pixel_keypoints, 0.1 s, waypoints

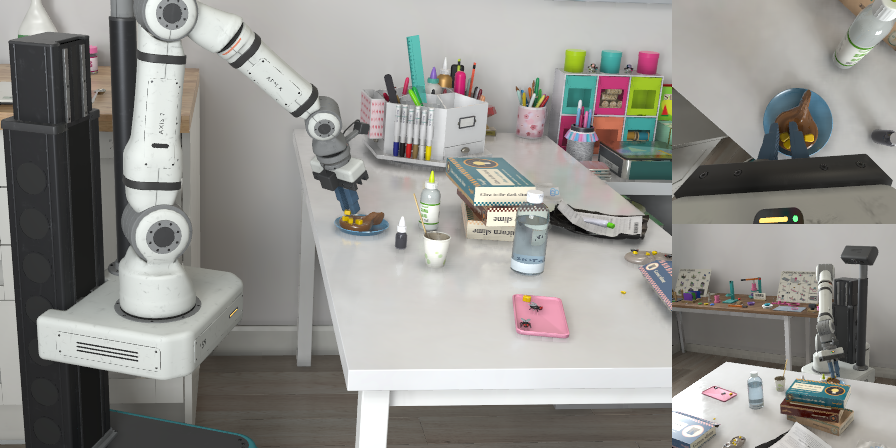R 30 -37 2022, 25 75 61, 75 25 -61, 14. Base. Camera 662, 4 -95 -32

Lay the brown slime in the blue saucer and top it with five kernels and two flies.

R499410501508475500518480502 B500500500
